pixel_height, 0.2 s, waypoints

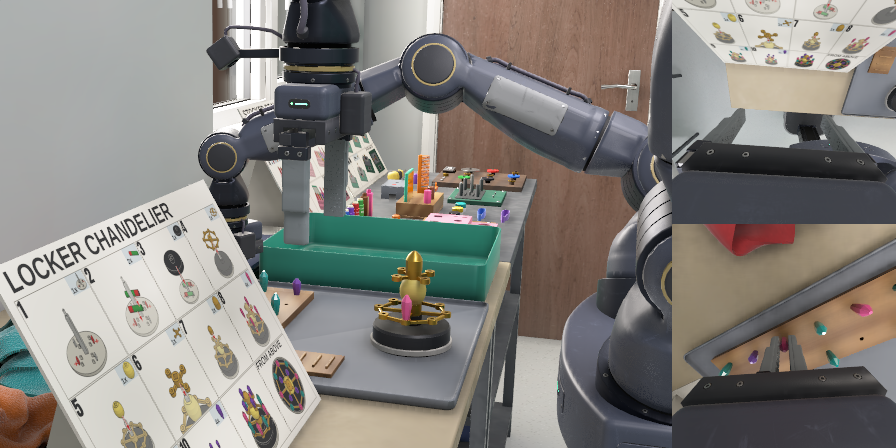R -152 419 1292, 0 100 0, 61 0 79, 12. L -13 180 824, 0 100 0, 27 0 96, 110. Base. Camera 461, 0 22 98, 100 -2 0

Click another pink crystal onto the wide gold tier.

R231292061500500500488 L316215281 B500500500
